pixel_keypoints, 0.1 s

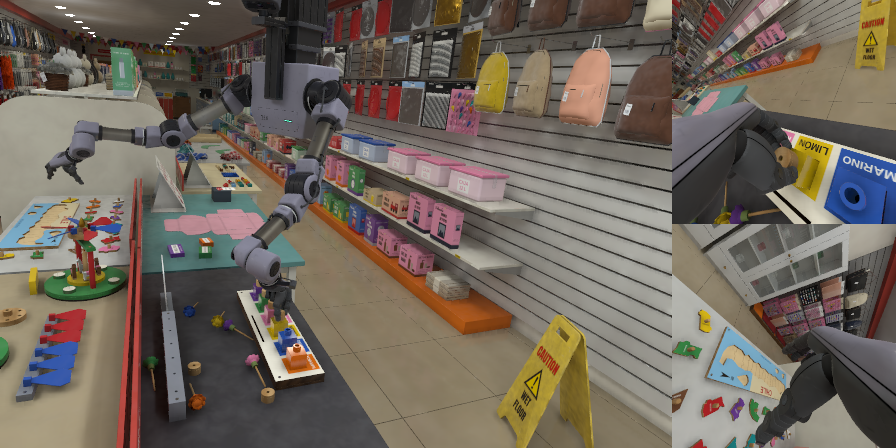R -1070 -180 1765, -21 61 76, -97 -23 -9, 96, tips 15 -12 123, 26 105 124, 5 106 125, -16 106 122, -40 102 103. L -165 270 1340, -8 96 28, -26 26 -93, 25, tips 15 -27 124, 22 -65 125, 5 -68 125, -12 -43 56, -28 -40 51. Base. Camera 745, 8 -96 -28

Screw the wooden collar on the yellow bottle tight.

R223398500 L446577501443635505446628496t500500500r500500500l500500500 B500500500
